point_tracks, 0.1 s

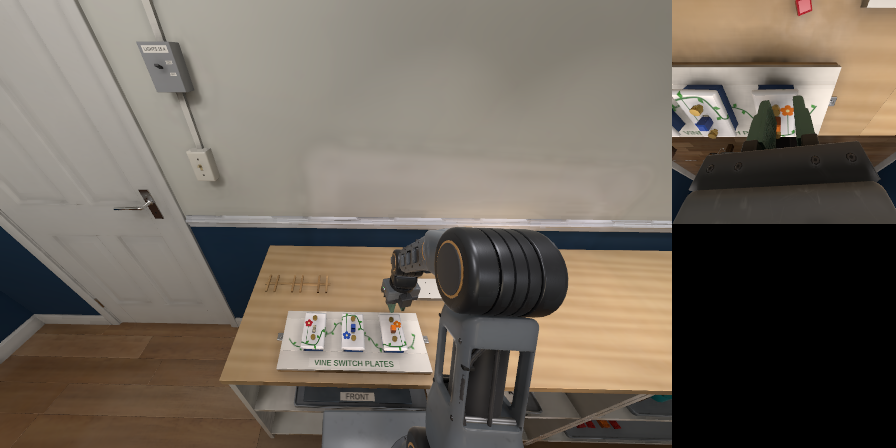R 188 253 703, 0 80 60, 99 -10 13, 24. Base. Camera 730, 0 -80 -60
0: (401.7, 278.7, 0.631)
1: (388.1, 304.6, 0.700)
2: (401.5, 302.6, 0.706)
base: (0.000, 0.000, 0.000)

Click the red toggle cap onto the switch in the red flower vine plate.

0: (400.7, 273.6, 0.679)
1: (388.4, 298.9, 0.746)
2: (400.2, 295.6, 0.756)
